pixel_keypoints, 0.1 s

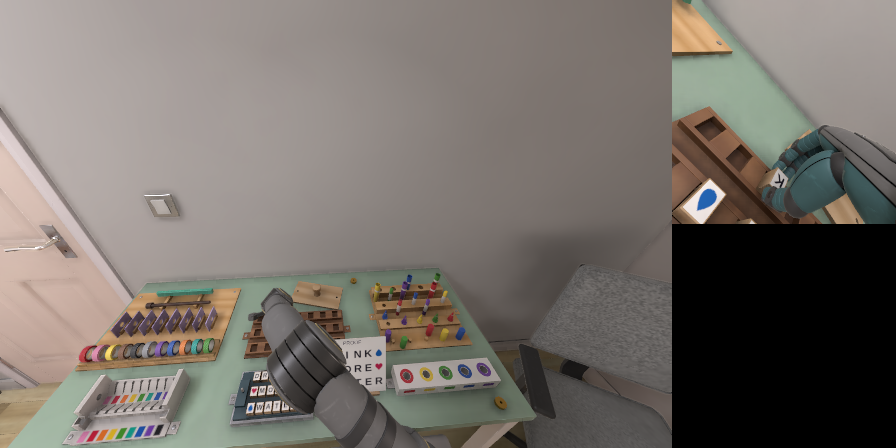R -180 315 788, 0 85 53, -7 -53 84, 17, tips 13 24 104, 17 53 105, 3 54 105. Base. Camera 724, 0 -85 -53

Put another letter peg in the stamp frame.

R443593490448633499448624483t502518494i500488496m500495498 B500500500
